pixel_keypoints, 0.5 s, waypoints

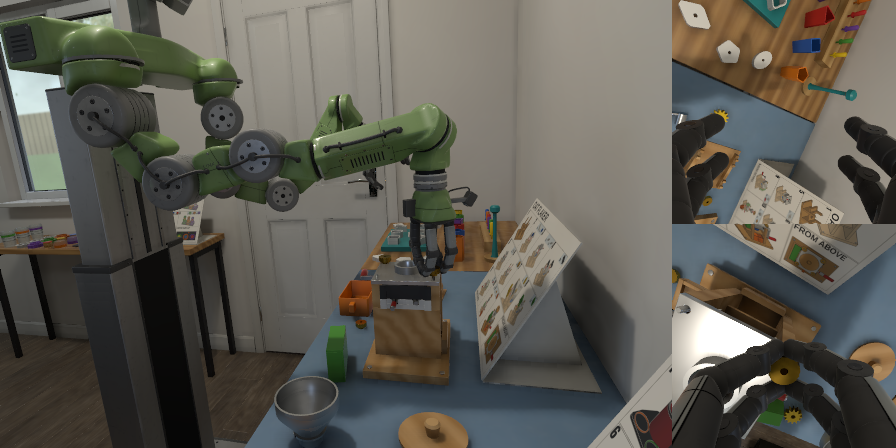R 183 81 788, 8 97 22, 25 19 -95, 0, tips 19 -6 147, 18 6 147, -18 6 147, -18 -5 147. L 174 -159 1303, 63 72 29, 74 -67 4, 98, tips 19 57 147, 18 -57 147, -18 -57 147, -18 57 147. Base. Camera 466, -8 -97 -21

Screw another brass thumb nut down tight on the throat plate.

R593475502593566502597571502t500506497i500491496m500490496r500509496 L531379500569403500539443500t500500500i500500500m500500500r500500500
